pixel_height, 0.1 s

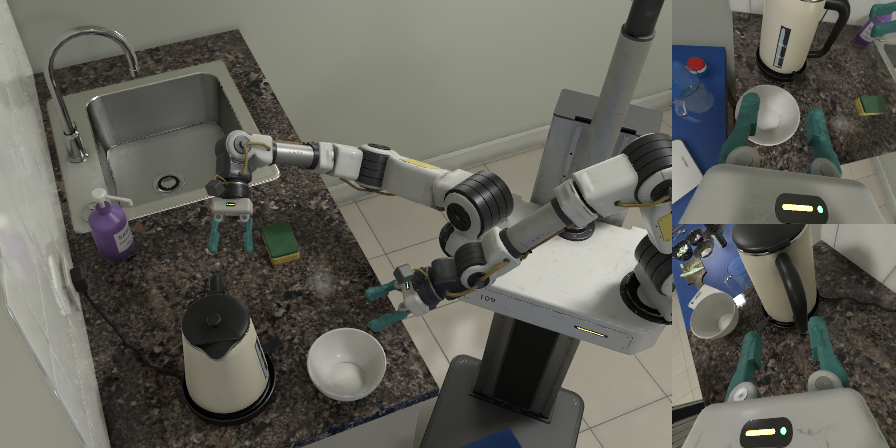R -206 1071 919, -2 54 -84, -100 -1 2, 52. L 65 1060 763, -85 53 -7, -7 2 100, 52. Camera 1276, 0 74 67, 100 0 0

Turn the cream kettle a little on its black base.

R222252172503494500500 L362302198502503496500
